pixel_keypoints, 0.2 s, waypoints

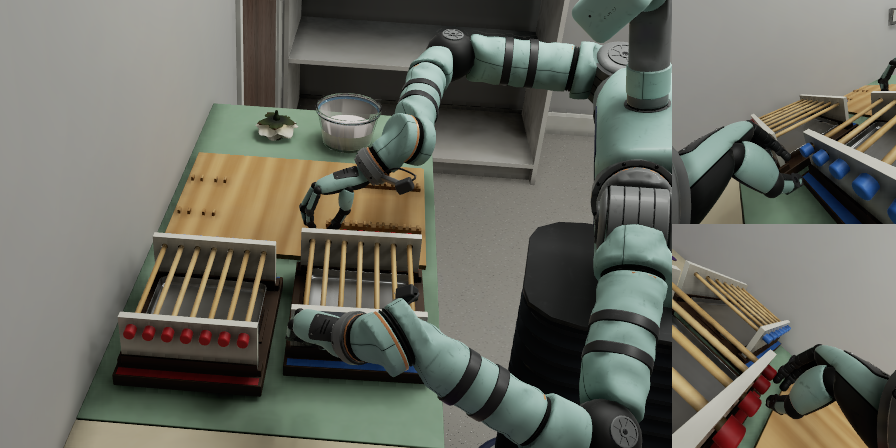R -24 6 1466, -27 89 37, -96 -22 -17, 14, tips 13 26 105, 20 53 105, 6 53 105. L -34 158 1218, -10 39 91, 94 34 -4, 11, tips 12 -23 104, 13 -57 106, 5 -36 62. Base. Camera 890, 4 -84 -54

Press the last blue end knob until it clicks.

R504404500496508500474500500i500500500m500500500 L490621505486678500466663500t500500500i500500500m500500500 B500500500
